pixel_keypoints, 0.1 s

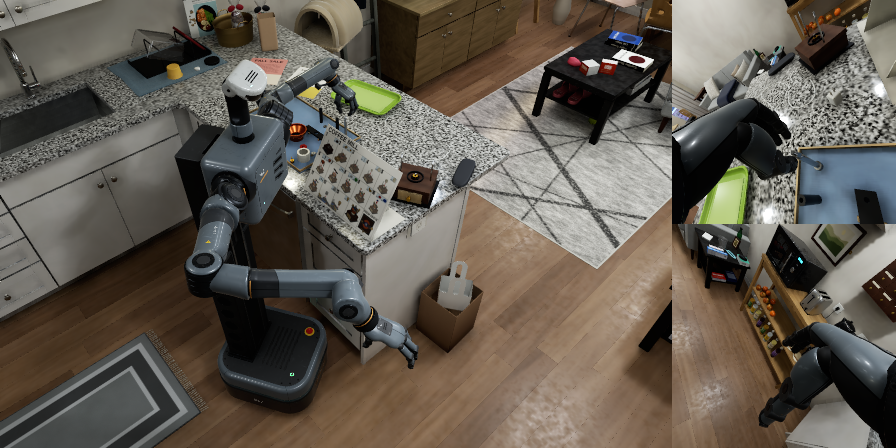R 137 319 1335, 2 70 72, 97 16 -18, 96, tips 16 -13 122, 29 106 123, 6 107 124, -18 107 121. L 44 -510 2363, 2 70 72, -95 -22 24, 28, tips 17 -25 124, 26 -69 125, 6 -69 125, -13 -40 66. Base. Camera 1494, -2 -70 -71

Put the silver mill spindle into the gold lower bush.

R555644500530677500574691500t500501500i500501500r500500500 L508301505504335505514337505t500500500i500501500r500500499 B500500500
